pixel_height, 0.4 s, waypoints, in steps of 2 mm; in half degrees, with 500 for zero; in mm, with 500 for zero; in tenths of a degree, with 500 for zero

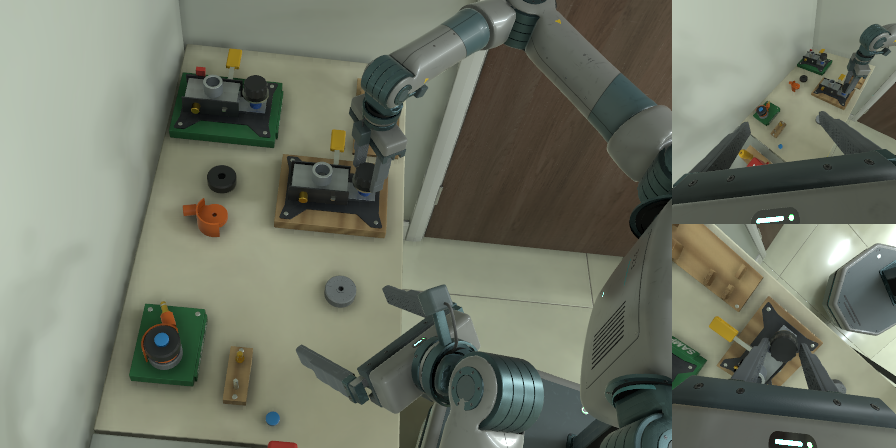R 164 1189 890, 0 100 0, 46 0 -89, 58. L 92 856 404, -46 68 57, 78 0 63, 128. Base. Camera 2049, 7 84 54, 100 -8 0

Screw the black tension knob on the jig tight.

R367172430500497500500 L350324596500500500500 B500500500
